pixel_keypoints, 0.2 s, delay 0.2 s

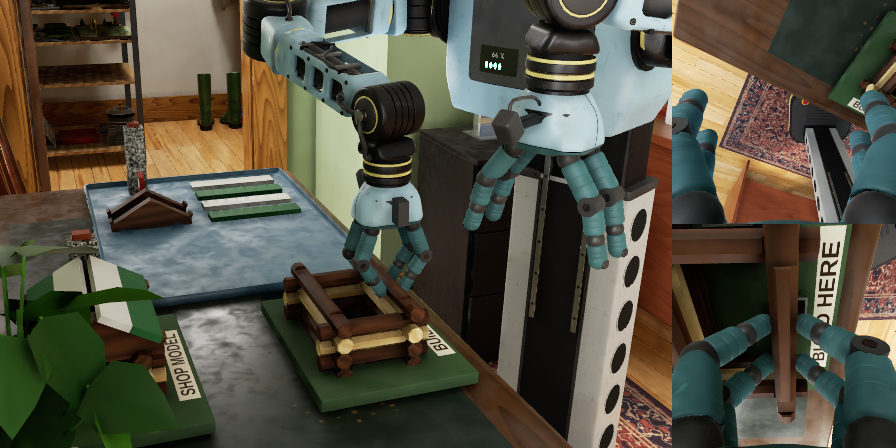R 64 71 1056, 1 93 36, 95 -13 30, 14, tips 19 -15 130, 19 15 131, -19 16 130, -19 -14 130. L 194 5 771, -1 94 35, -72 -25 64, 112, tips 19 66 131, 19 -66 131, -19 -66 131, -19 66 131. Base. Camera 527, 1 -94 -35

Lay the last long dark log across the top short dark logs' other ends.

R550457502542591504556587500t500504499i500495498m500495498r500505498 L718319500 B500500500
